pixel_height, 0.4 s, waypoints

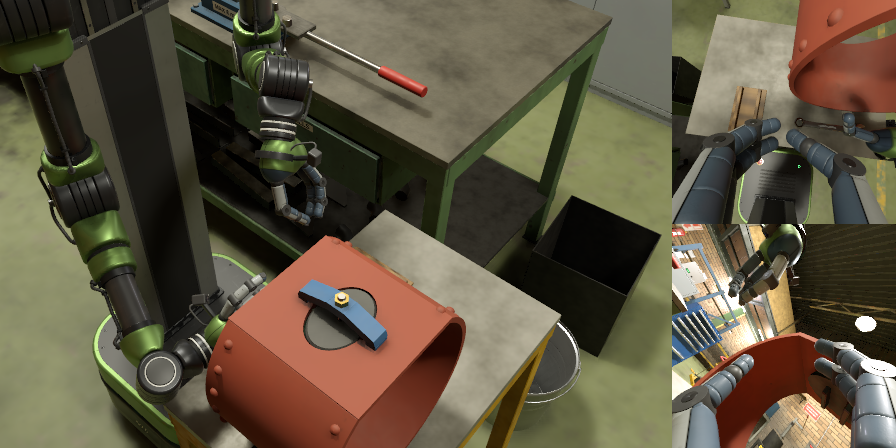R -96 958 752, 71 -60 38, -34 -76 -56, 67, tips 0 -42 146, 12 41 147, -12 41 147. L -41 921 886, 37 89 -27, -61 1 -79, 6, tips 0 11 144, 12 -12 146, -12 -13 146. Base. Camera 1169, 1 73 68, 100 -1 0

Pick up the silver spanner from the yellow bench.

R265282197446484506499t500500500i500500500m500500500 L309254138515513517503t500503501i500499501m500500501 B500500500
